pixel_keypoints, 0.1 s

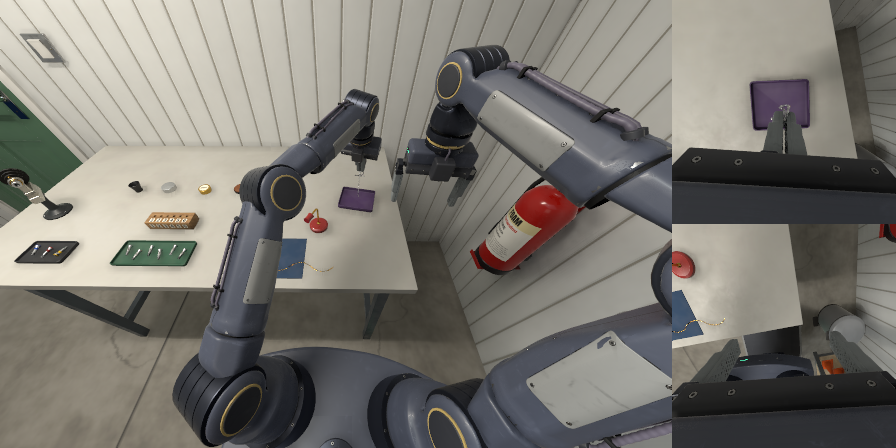R 186 -57 480, 0 65 76, 99 9 -8, 110. L 82 -188 739, 10 40 91, 94 25 -22, 3. Camera 600, 0 -65 -76

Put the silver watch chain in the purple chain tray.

R605382500555455500616462500 L524378514525419513521418510
